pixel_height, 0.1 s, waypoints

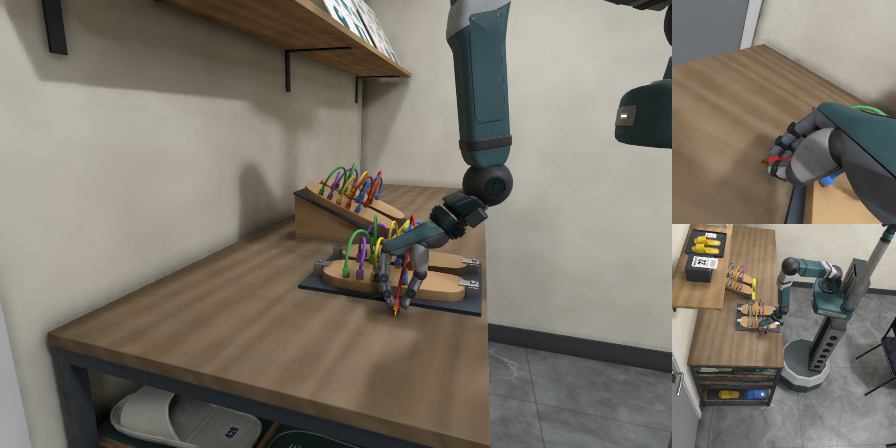R 105 282 611, -13 96 -25, -94 -3 35, 6, tips 15 36 125, 24 56 126, 7 57 126. Base. Camera 307, 0 25 97, 100 -1 0

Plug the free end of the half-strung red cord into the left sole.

R397298026500501500494t501517494i498492497m499493496 B500500500
